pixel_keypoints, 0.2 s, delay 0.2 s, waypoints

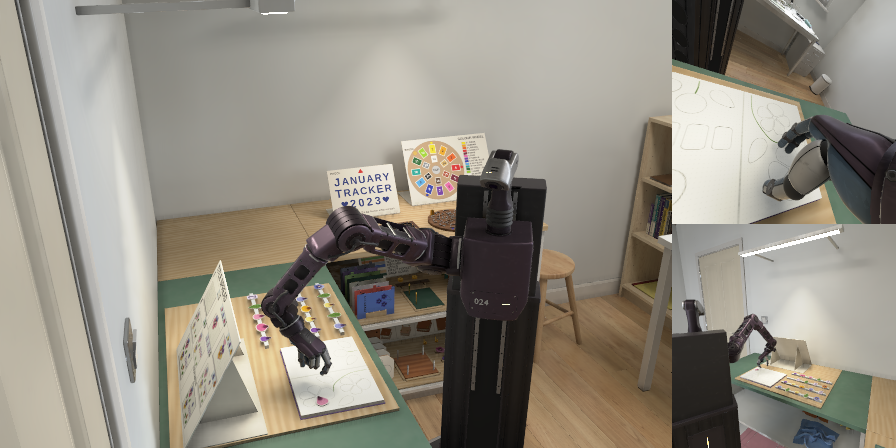R -59 364 1580, -3 89 46, 92 20 -33, 44, tips 12 11 105, 20 67 105, 5 68 105, -8 34 55, -18 33 50. Base. Camera 1819, -3 -92 -39

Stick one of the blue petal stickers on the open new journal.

R475637533463695518484692539t500500500i500500500m500499500r500500500l500500500 B500500500
